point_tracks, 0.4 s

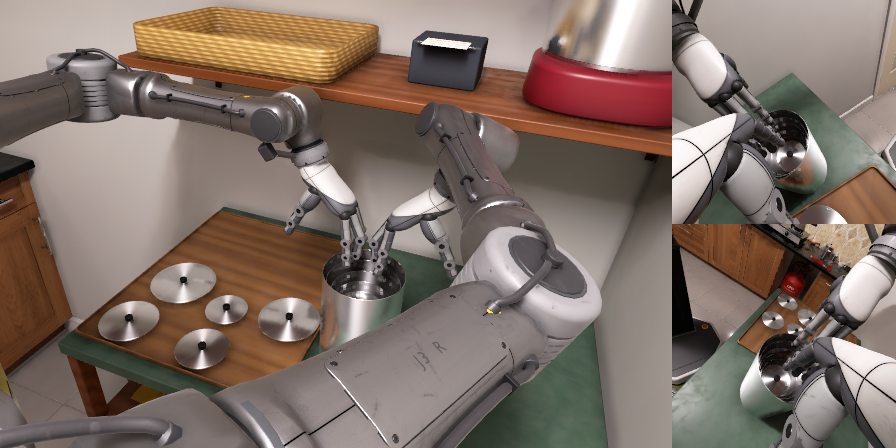R 130 77 797, 11 92 38, -92 -6 40, 104, tips 9 -10 133, 25 113 135, 6 113 135, -12 113 131. L -32 36 847, -27 82 50, -89 -41 18, 104, tips 9 10 133, 25 -112 135, 7 -113 135, -12 -113 132. Base. Camera 733, 5 -85 -52
0: (409.6, 202.0, 0.751)
1: (450.8, 273.1, 0.772)
2: (377.8, 266.1, 0.822)
3: (0.009, -0.010, 0.133)
4: (0.025, 0.113, 0.135)
5: (0.006, 0.113, 0.135)
6: (-0.012, 0.113, 0.131)
10: (335.7, 185.2, 0.787)
11: (286.3, 229.2, 0.858)
12: (348.4, 258.4, 0.835)
13: (0.009, 0.010, 0.133)
14: (0.025, -0.112, 0.135)
15: (0.007, -0.113, 0.135)
16: (-0.012, -0.113, 0.132)
base: (0.000, 0.000, 0.000)

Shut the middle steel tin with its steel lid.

0: (409.6, 202.1, 0.751)
1: (450.8, 273.2, 0.772)
2: (377.9, 266.2, 0.821)
4: (0.025, 0.112, 0.135)
5: (0.007, 0.114, 0.135)
6: (-0.012, 0.114, 0.131)
10: (335.7, 185.3, 0.787)
11: (293.8, 232.7, 0.855)
12: (340.6, 254.8, 0.838)
14: (0.017, -0.112, 0.134)
15: (0.006, -0.048, 0.090)
16: (-0.012, -0.044, 0.089)
